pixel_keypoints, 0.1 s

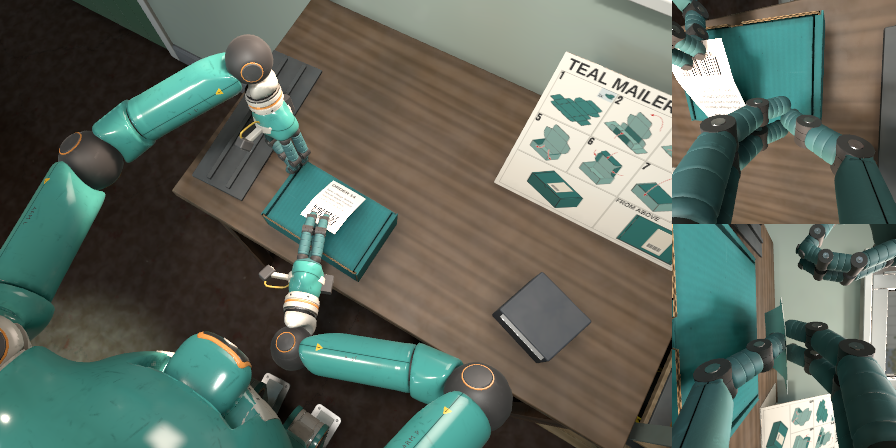R -31 -4 959, 17 -88 44, -2 -45 -89, 0, tips 0 -6 145, 12 7 146, -12 7 146. L -82 -115 976, 21 57 79, -71 -47 53, 0, tips 0 6 145, 12 -3 146, -12 -3 146. Base. Camera 1042, -8 -31 -95

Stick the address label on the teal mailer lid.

R466584515479498515479491515t500507496i500493497m500494497 L442344502t500499500i500501499m500500500 B500500500
